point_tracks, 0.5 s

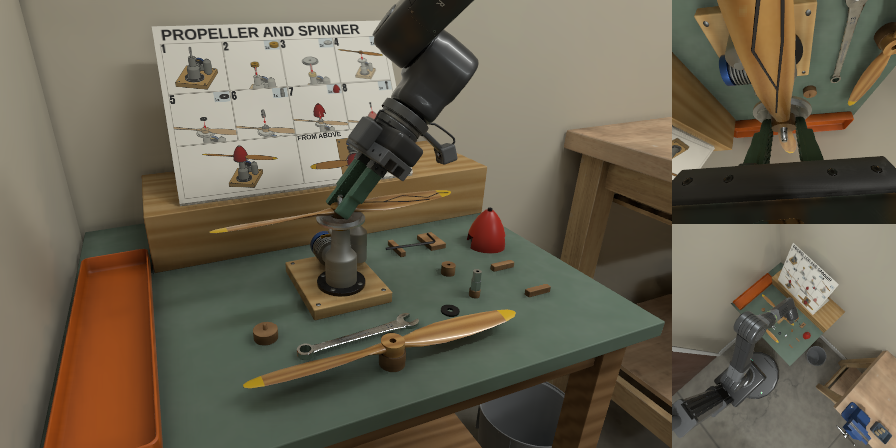R 7 -28 656, -59 80 12, 36 39 -85, 26. Base. Camera 396, -1 -91 -42
0: (392.8, 131.4, 0.642)
1: (334.0, 197.3, 0.676)
2: (346.2, 209.0, 0.637)
base: (0.000, 0.000, 0.000)

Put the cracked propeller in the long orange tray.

0: (393.5, 111.7, 0.631)
1: (337.1, 182.6, 0.654)
2: (342.5, 187.4, 0.637)
